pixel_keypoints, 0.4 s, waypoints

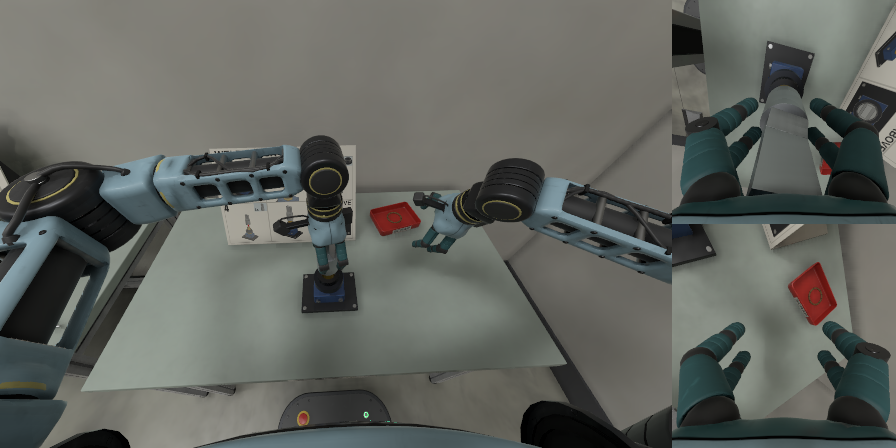R 217 6 526, -11 24 97, 30 -92 26, 80, tips 18 -48 131, 19 48 131, -19 48 131, -19 -48 131. L -18 64 485, 0 66 76, -26 -73 63, 53, tips 18 34 131, 19 -34 131, -19 -34 131, -19 34 131. Base. Camera 607, 0 -66 -75

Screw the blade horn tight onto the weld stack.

R624480499586534498595472501t500500501m500501500r500500500 L488486500476539463506547540t500499500i500501500m500500500r500500500 B500500500
